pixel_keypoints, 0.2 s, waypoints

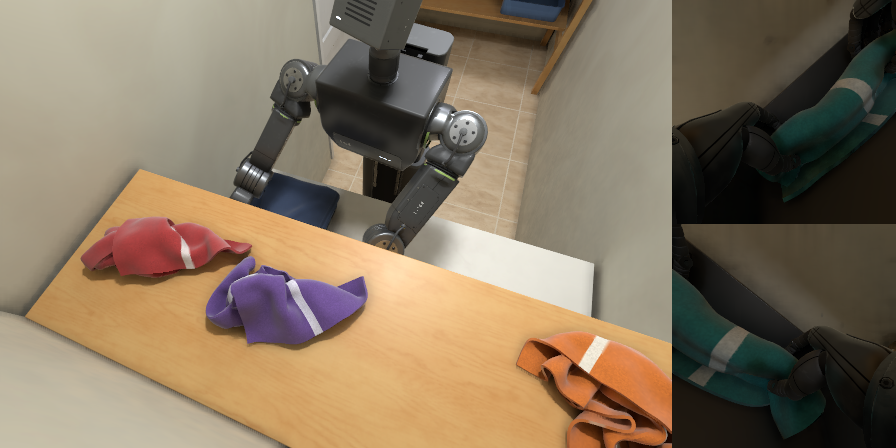R -398 313 955, -1 77 64, -39 58 -71, 21, tips 13 20 105, 18 55 106, 4 53 105, -11 48 103, -23 49 92. L -238 366 919, -24 66 71, 54 -51 66, 24, tips 14 -21 105, 17 -58 106, 3 -57 105, -11 -53 103, -23 -54 92. Base. Camera 1009, -6 -46 -89

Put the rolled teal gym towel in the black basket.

R349621497368645508353673492t500487500i500516500m500516500r500520500l498520501 L415667497422679507405708493t499514500i500487500m500486501r500482500l499481501 B500500500
